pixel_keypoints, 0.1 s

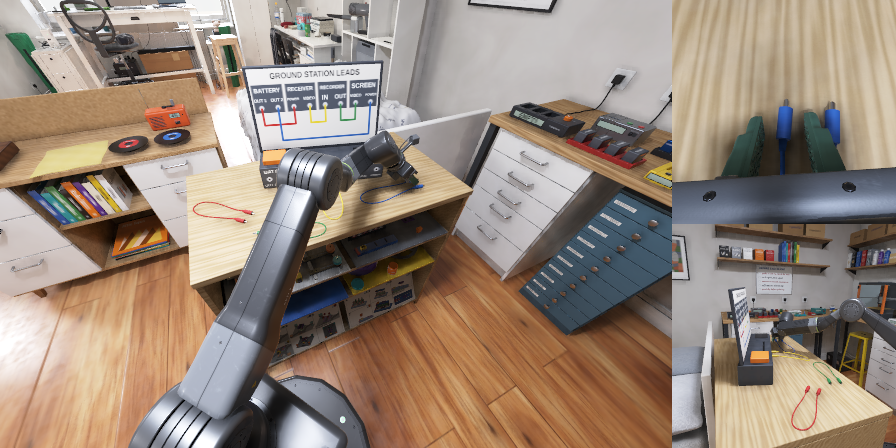R 276 -166 905, 62 29 72, 44 63 -64, 34. Base. Head -60 45. Camera 540, 0 -71 -71

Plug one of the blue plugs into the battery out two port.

R559408500572429488576433512 B500500500
